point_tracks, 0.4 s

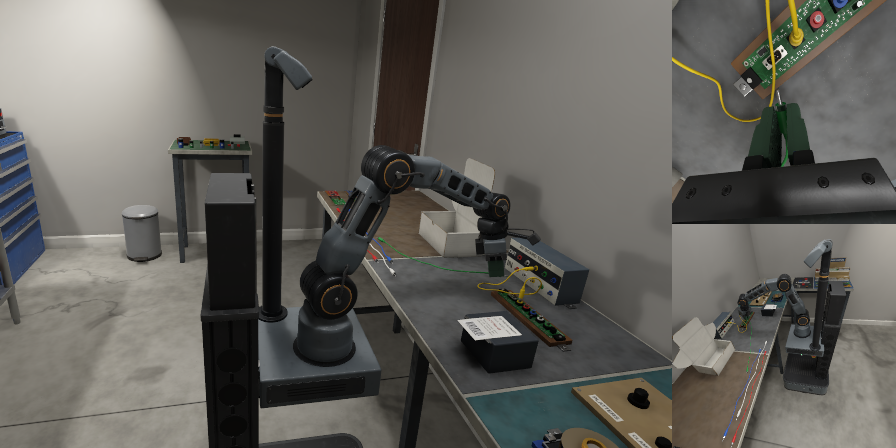R 441 129 1182, 17 94 29, -26 32 -91, 10. Base. Camera 598, 6 -94 -35
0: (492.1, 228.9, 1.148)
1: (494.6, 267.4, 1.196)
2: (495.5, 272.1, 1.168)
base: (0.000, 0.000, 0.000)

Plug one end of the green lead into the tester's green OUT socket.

0: (517.9, 227.3, 1.162)
1: (516.5, 264.2, 1.217)
2: (520.7, 267.3, 1.199)
